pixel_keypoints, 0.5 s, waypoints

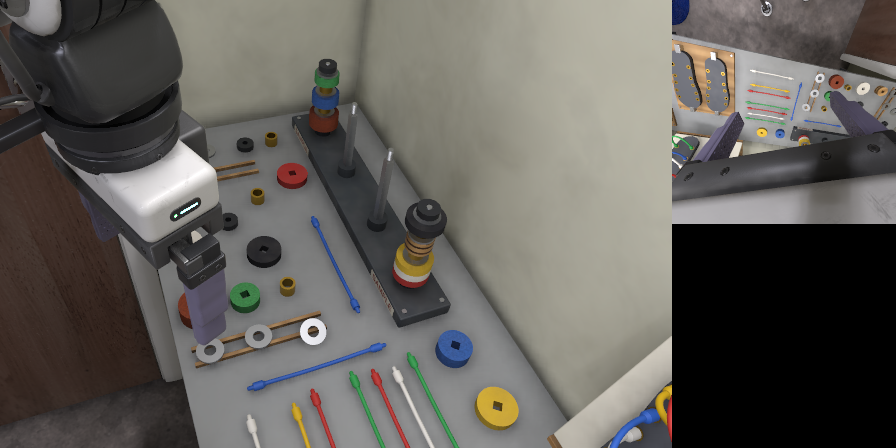R -126 32 399, -7 67 74, -72 -55 43, 110. Base. Camera 1555, 8 -67 -74

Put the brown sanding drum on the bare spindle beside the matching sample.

R291365513382650510274489509 B597514562
